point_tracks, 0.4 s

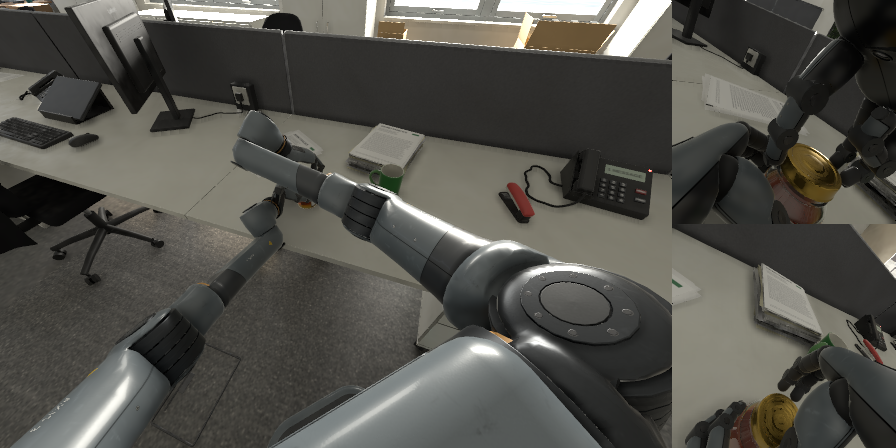R -101 -145 752, 1 66 75, 87 -38 33, 64, tips 16 6 124, 27 86 125, 6 86 125, -13 41 58. L -107 -110 795, 77 -9 63, 53 64 -56, 62, tips 17 0 124, 26 -78 125, 6 -79 124, -15 -76 121. Camera 1303, 0 -66 -75
0: (298.5, 142.8, 0.662)
1: (290.9, 181.6, 0.738)
2: (315.0, 173.2, 0.766)
3: (0.016, 0.006, 0.124)
4: (0.027, 0.086, 0.125)
5: (0.006, 0.086, 0.125)
6: (-0.013, 0.041, 0.058)
10: (269.5, 190.2, 0.720)
11: (309.0, 197.2, 0.773)
12: (297.8, 183.5, 0.818)
13: (0.017, 0.000, 0.124)
14: (0.026, -0.078, 0.125)
15: (0.006, -0.079, 0.124)
16: (-0.015, -0.076, 0.121)

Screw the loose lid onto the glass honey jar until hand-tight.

0: (298.9, 143.3, 0.662)
1: (296.6, 186.8, 0.723)
2: (309.8, 169.5, 0.781)
3: (0.016, 0.001, 0.124)
4: (0.028, 0.092, 0.125)
5: (0.006, 0.092, 0.125)
6: (-0.013, 0.041, 0.066)
10: (269.4, 190.0, 0.719)
11: (307.9, 195.8, 0.776)
12: (298.7, 184.5, 0.814)
13: (0.020, -0.044, 0.119)
14: (0.024, -0.054, 0.119)
15: (0.006, -0.066, 0.121)
16: (-0.015, -0.068, 0.119)
